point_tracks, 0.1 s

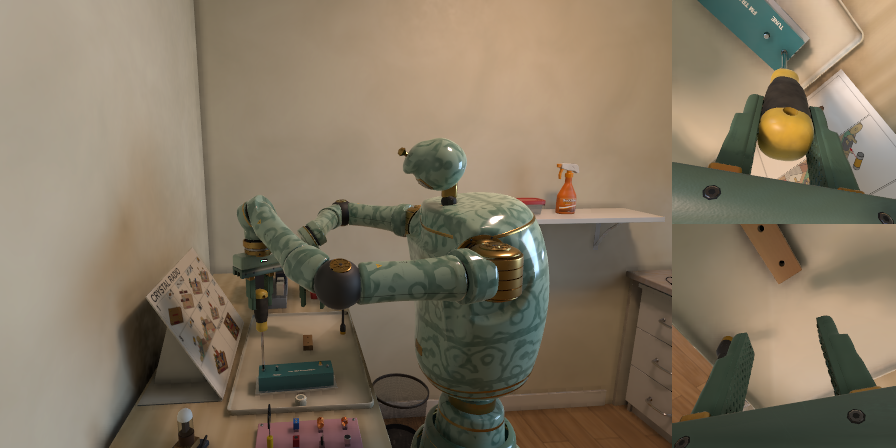R -70 239 1274, 0 98 20, -97 -5 24, 48. L -179 184 996, 0 98 19, -78 12 -62, 31. Base. Camera 605, 0 -98 -20
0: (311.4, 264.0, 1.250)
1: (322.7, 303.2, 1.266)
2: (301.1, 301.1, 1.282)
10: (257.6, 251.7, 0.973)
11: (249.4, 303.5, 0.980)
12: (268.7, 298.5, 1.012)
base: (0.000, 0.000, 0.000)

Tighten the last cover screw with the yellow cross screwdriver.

0: (311.3, 264.0, 1.250)
1: (322.6, 303.3, 1.266)
2: (301.0, 301.2, 1.282)
10: (257.4, 250.4, 0.972)
11: (251.2, 302.1, 0.980)
12: (267.1, 297.1, 1.011)
